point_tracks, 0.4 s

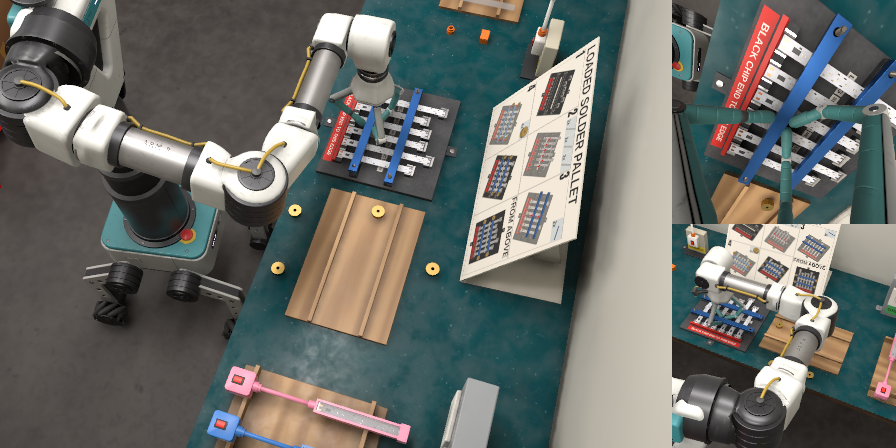R 78 -197 1508, 4 46 89, 95 26 -17, 17, tips 0 -19 166, 9 9 164, -8 9 164. Base. Camera 1253, -4 -46 -89
0: (371.4, 97.9, 1.402)
1: (362.8, 130.2, 1.511)
2: (379.0, 134.2, 1.505)
3: (0.000, -0.019, 0.166)
4: (0.009, 0.009, 0.164)
5: (-0.008, 0.009, 0.164)
base: (0.000, 0.000, 0.000)

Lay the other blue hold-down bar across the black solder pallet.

0: (371.5, 98.4, 1.403)
1: (360.6, 130.2, 1.513)
2: (381.1, 135.3, 1.505)
3: (0.000, -0.024, 0.166)
4: (0.013, 0.012, 0.165)
5: (-0.014, 0.012, 0.165)
